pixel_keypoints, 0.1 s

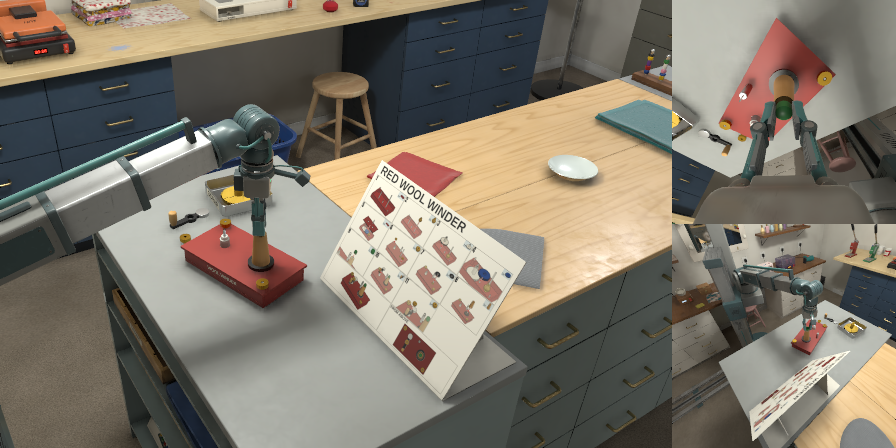R -162 2 1477, -3 83 56, 0 56 -83, 21. Base. Camera 986, 4 -83 -56

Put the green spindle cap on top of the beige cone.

R421428501424496498422508504 B500500500
